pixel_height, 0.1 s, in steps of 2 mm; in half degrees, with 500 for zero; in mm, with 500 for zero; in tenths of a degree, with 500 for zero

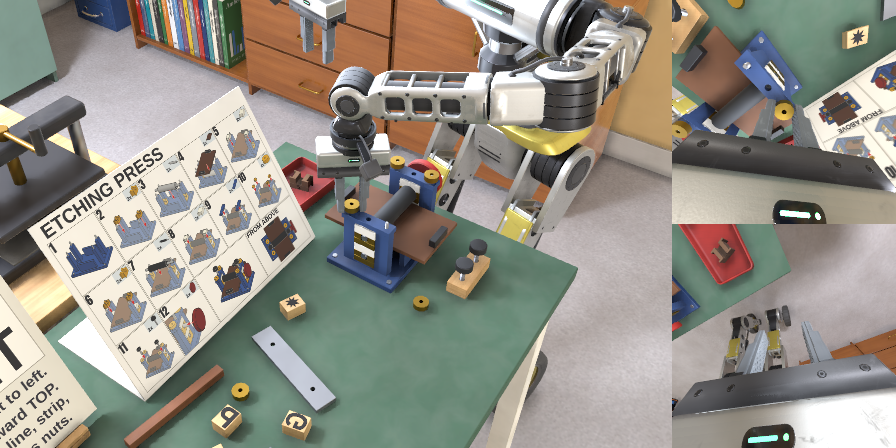R -33 719 1268, 0 100 0, -66 0 75, 48. L 27 789 904, 0 100 0, -100 0 -7, 24. Base. Camera 1761, 0 68 73, 100 0 0

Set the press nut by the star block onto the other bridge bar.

R317050521 L351203485500559500476 B500500500
